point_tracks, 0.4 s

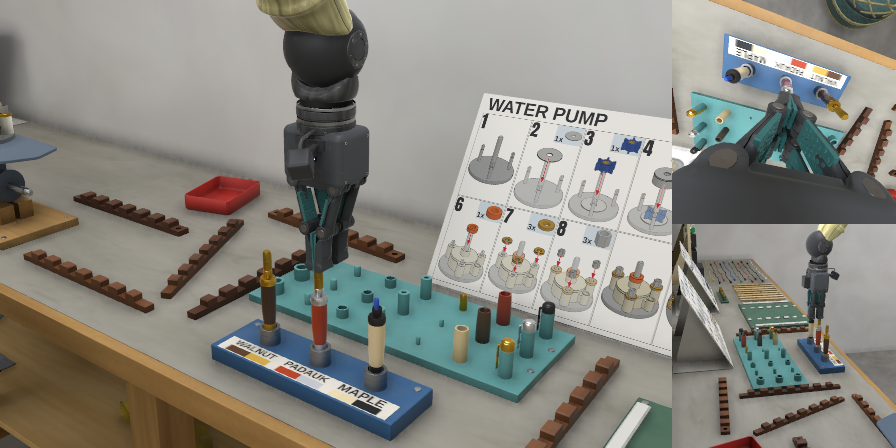R -10 32 874, 0 93 37, -79 -23 57, 0. Base. Camera 509, 0 -93 -37
0: (325.4, 148.9, 0.829)
1: (333.1, 252.9, 0.868)
2: (319.3, 248.6, 0.880)
base: (0.000, 0.000, 0.000)

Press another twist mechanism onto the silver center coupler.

0: (326.3, 144.8, 0.830)
1: (333.9, 249.3, 0.868)
2: (320.0, 245.1, 0.879)
